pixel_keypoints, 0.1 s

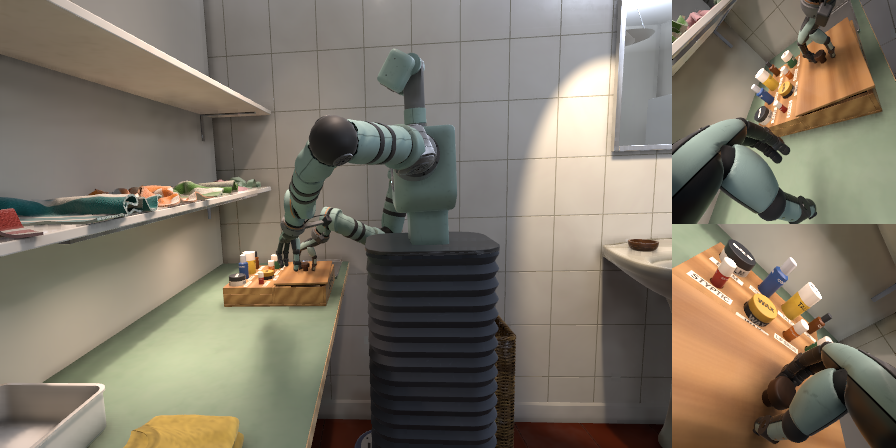R -104 151 1460, 3 98 20, -89 -7 46, 38, tips 13 12 105, 18 62 105, 4 63 105. L -126 113 1139, 4 99 14, 56 10 -83, 52, tips 12 -7 105, 18 -72 106, 3 -72 106. Base. Camera 438, -4 -99 -14

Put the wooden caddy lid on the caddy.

R468512500476563501464560498t499502500i500502500m500501500 L451495500461563497447556503t500500500i500500500m500500500 B500500500
